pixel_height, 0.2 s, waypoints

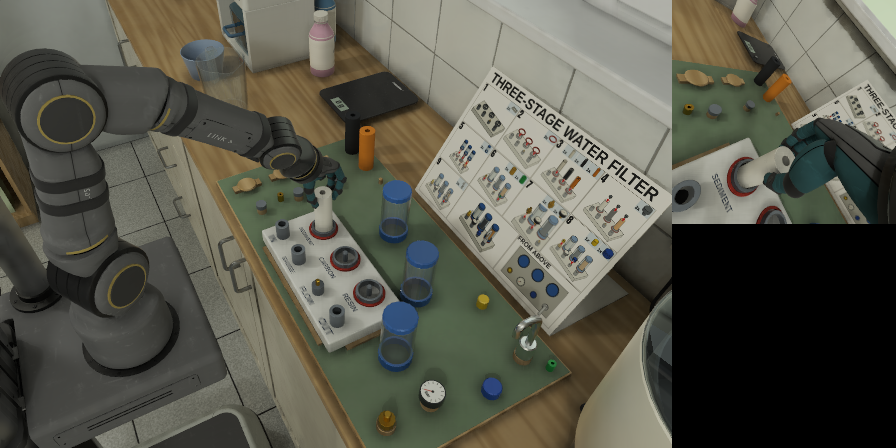R -28 692 728, 1 100 -3, 67 2 74, 25, tips 13 21 104, 17 59 105, 3 58 104. Base. Camera 822, 0 72 69, 100 1 0

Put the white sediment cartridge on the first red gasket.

R322197129500500500499t499499500i501501500m500501501
